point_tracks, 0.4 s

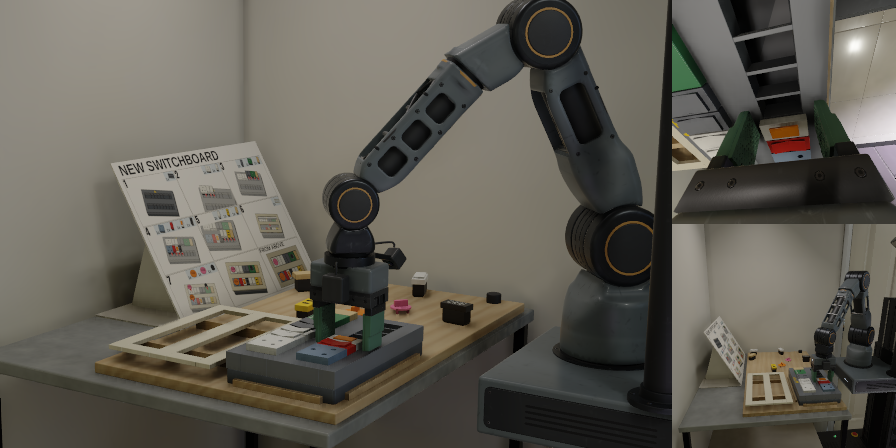R 17 154 1541, -1 98 18, 87 10 -49, 63. Base. Camera 504, 1 -98 -18
0: (348.7, 249.4, 1.520)
1: (321.7, 330.3, 1.562)
2: (374.0, 339.3, 1.521)
base: (0.000, 0.000, 0.000)

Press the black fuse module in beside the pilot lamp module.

0: (352.1, 231.3, 1.522)
1: (325.0, 312.6, 1.564)
2: (377.3, 321.1, 1.523)
